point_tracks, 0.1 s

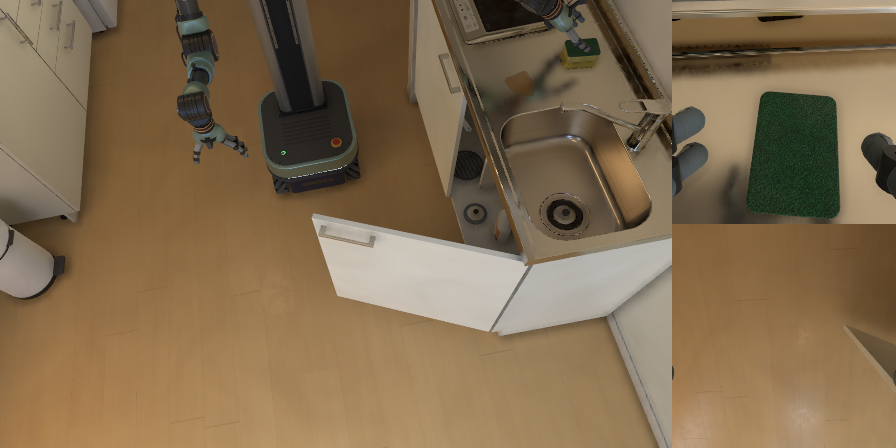R -349 -207 1588, 10 44 89, 98 -19 -2, 126, tips 0 -75 146, 12 74 147, -12 74 147. L 733 -566 1567, 79 25 56, 4 89 -44, 92, tips 0 55 146, 12 -54 147, -12 -54 147. Camera 2041, -11 -44 -89
0: (206.9, 131.0, 1.481)
1: (196.1, 159.1, 1.590)
2: (243.3, 149.9, 1.587)
3: (0.000, -0.075, 0.146)
4: (0.012, 0.074, 0.147)
5: (-0.012, 0.074, 0.147)
10: (558.4, 14.5, 1.499)
11: (585.2, 47.3, 1.542)
12: (576.0, 19.9, 1.592)
13: (0.000, 0.055, 0.146)
14: (0.012, -0.054, 0.147)
15: (-0.012, -0.054, 0.147)

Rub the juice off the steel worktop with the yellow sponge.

0: (207.0, 131.2, 1.481)
1: (196.2, 159.3, 1.590)
2: (243.4, 150.0, 1.587)
10: (558.4, 14.8, 1.500)
11: (584.9, 46.9, 1.544)
12: (576.2, 20.9, 1.591)
13: (0.000, 0.050, 0.146)
14: (0.012, -0.050, 0.147)
15: (-0.012, -0.050, 0.147)
